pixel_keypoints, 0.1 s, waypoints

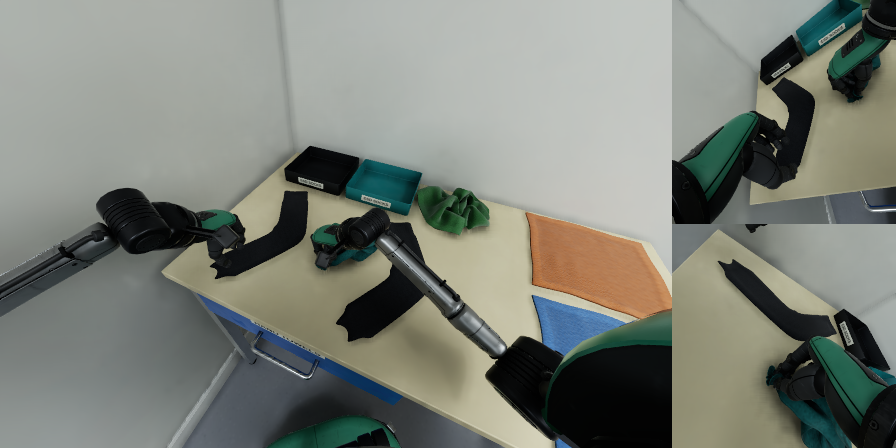R -28 95 632, -3 70 71, -70 -52 48, 0, tips 16 38 125, 22 51 126, 7 52 126, -12 47 122, -28 49 109. L -216 60 504, -3 69 72, -18 70 -69, 30, tips 15 -24 124, 21 -70 125, 4 -69 125, -12 -70 121, -28 -72 109. Base. Head -15 40. Camera 1331, 2 -71 -71

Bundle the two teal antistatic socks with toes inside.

R488506501491556500486549500t505544475i496475488m498488494r500501500l500500500 L377479503391554506400530498t499500500m500500500r500500500l500500500 B500500500
